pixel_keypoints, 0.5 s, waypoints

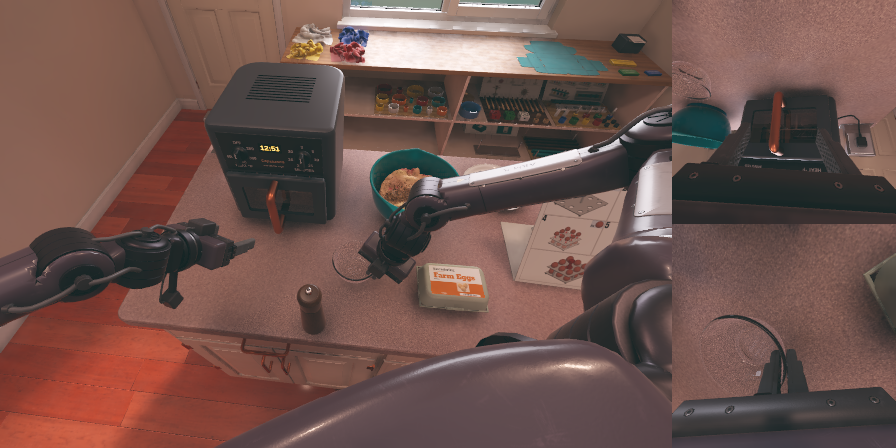R 91 117 725, -19 47 86, 79 60 -15, 7. L -218 27 621, 28 -11 95, -92 -31 23, 80. Base. Head -23 53. Camera 692, 0 -60 -80

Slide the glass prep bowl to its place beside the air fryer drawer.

R546536496527561496533568498 L351534500375506500415530499 B500500500 E502500
